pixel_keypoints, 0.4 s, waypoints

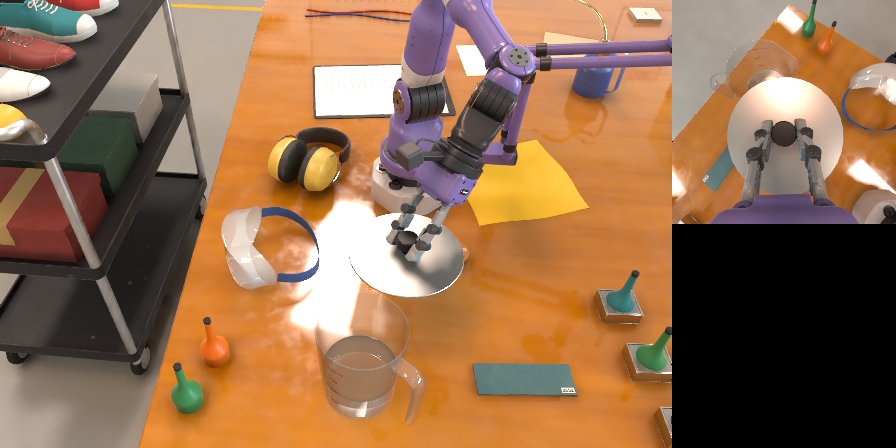R 92 24 778, -46 83 32, -61 -56 57, 26. Camera 762, 0 -71 -70

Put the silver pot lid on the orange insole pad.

R659371622613478633601456626
